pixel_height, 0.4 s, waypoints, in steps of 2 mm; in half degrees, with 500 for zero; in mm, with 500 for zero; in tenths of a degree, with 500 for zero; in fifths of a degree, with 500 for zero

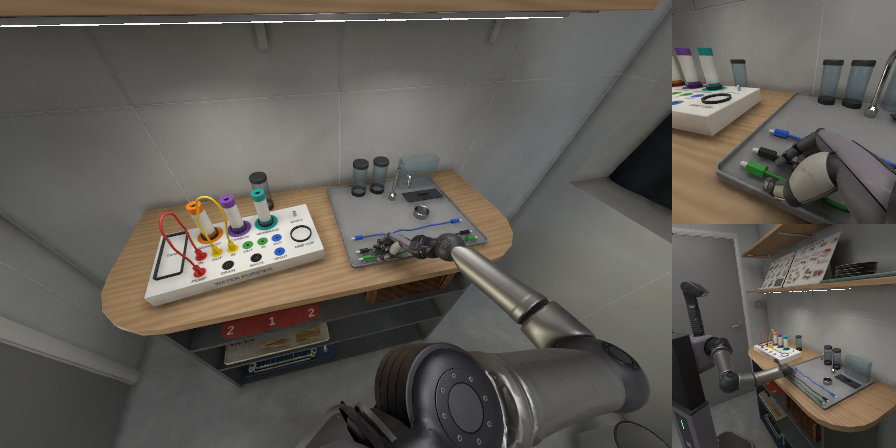R 122 540 416, -72 68 -16, -22 0 98, 9, tips 13 24 104, 13 55 106, 5 37 62, -9 34 55. Base. Head -43 45. Camera 1411, 0 70 71, 100 0 0

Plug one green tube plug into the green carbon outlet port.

R375254434500500500494t500504501i500495500m500500500r500500500 B500500500
